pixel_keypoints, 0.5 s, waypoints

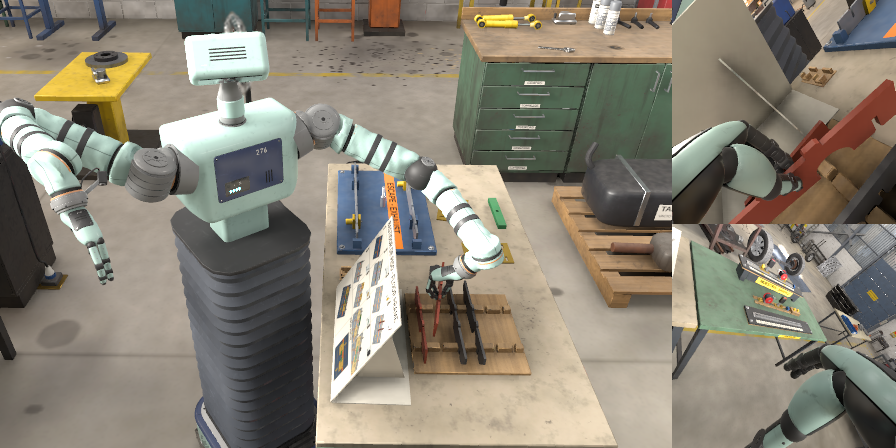R -457 77 1148, -1 82 57, 58 47 -67, 81, tips 13 -10 103, 18 89 104, 3 90 105. L 279 189 1604, 0 78 62, 99 10 -12, 1, tips 12 -32 105, 17 -44 105, 2 -46 105. Base. Camera 1151, 0 -82 -57

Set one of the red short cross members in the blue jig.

R250480500t500500500i500500500m500500500 L608533488605584489601584488t503474488i499518490m501507497 B500500500
